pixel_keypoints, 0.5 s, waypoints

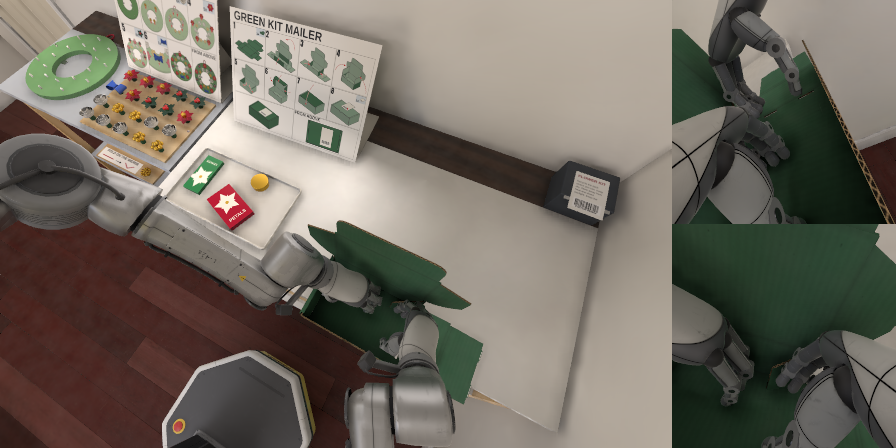R 121 217 638, -24 25 94, 61 -72 35, 57, tips 13 14 134, 25 86 136, 7 88 136, -11 88 131. L 32 179 697, 6 41 91, -97 -20 15, 66, tips 12 -10 134, 24 -92 135, 7 -92 135, -11 -92 131. Base. Camera 728, -4 -41 -91

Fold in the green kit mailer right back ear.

R617713363567718388592665393t500499500i500502499m500500500 L511599513498609509527619512t501495500i500500500m500501500r500500500 B500500500
